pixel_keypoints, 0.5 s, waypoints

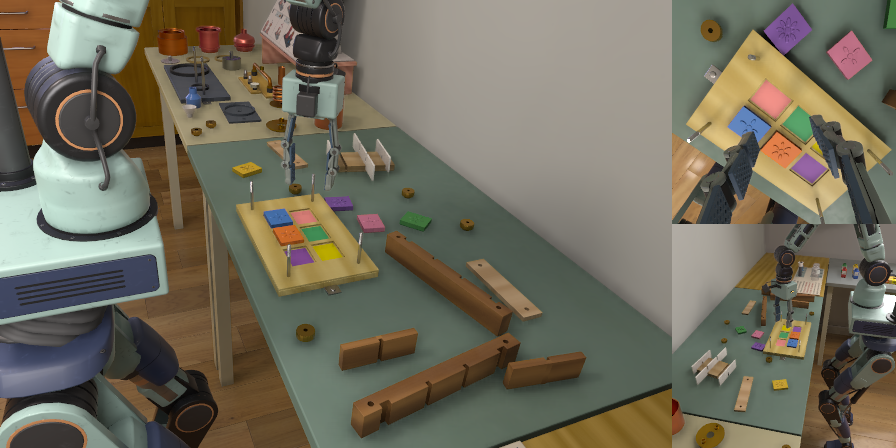R -48 -91 1010, -7 86 51, 97 17 -16, 61. Base. Camera 564, 6 -86 -51

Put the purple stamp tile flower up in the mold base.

R505324587494398604508423558 B500500500
